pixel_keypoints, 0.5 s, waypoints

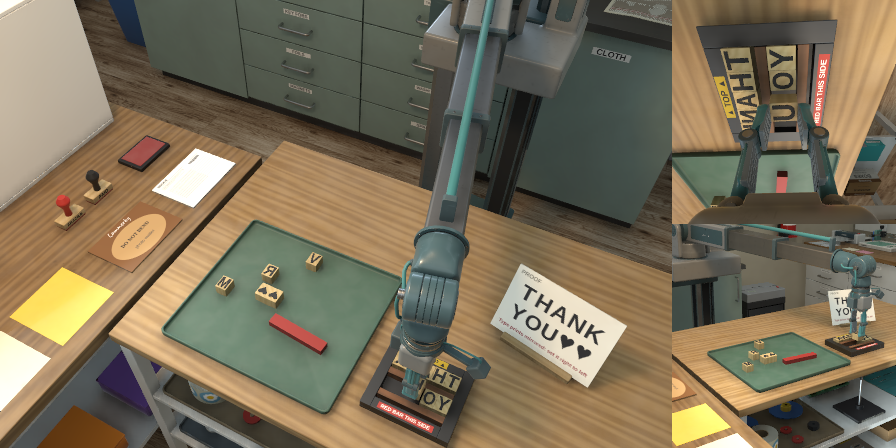R 133 262 1027, 0 68 73, -47 65 -60, 29. Camera 997, 0 -68 -73

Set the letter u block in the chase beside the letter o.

R585685515582727512573756517
